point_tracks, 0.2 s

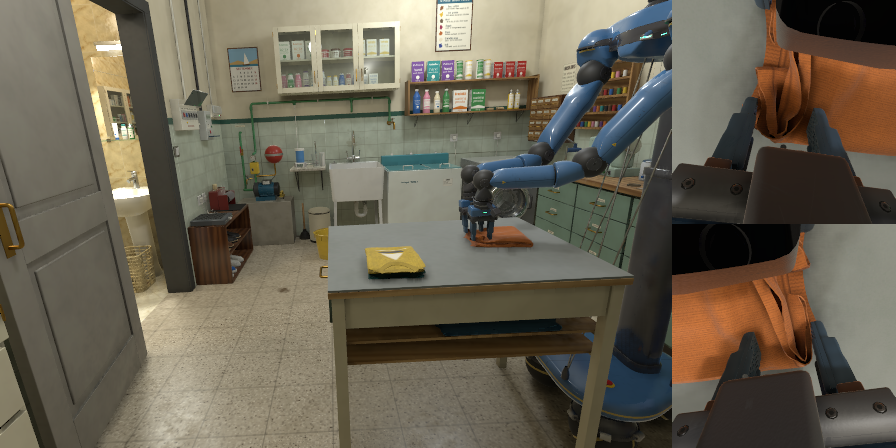R 562 21 1464, 10 99 13, -99 9 9, 50. L 555 46 1368, 11 91 40, 99 -9 -8, 50. Base. Camera 1298, -5 -96 -27
0: (470.9, 198.9, 1.448)
1: (481.2, 227.3, 1.461)
2: (463.5, 228.8, 1.467)
10: (481.8, 206.0, 1.320)
11: (489.7, 234.3, 1.365)
12: (470.9, 235.9, 1.371)
base: (0.000, 0.000, 0.000)

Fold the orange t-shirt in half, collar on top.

0: (470.7, 198.9, 1.448)
1: (478.7, 228.0, 1.462)
2: (461.1, 228.3, 1.467)
10: (481.8, 206.1, 1.320)
11: (487.1, 235.3, 1.367)
12: (468.4, 235.5, 1.371)
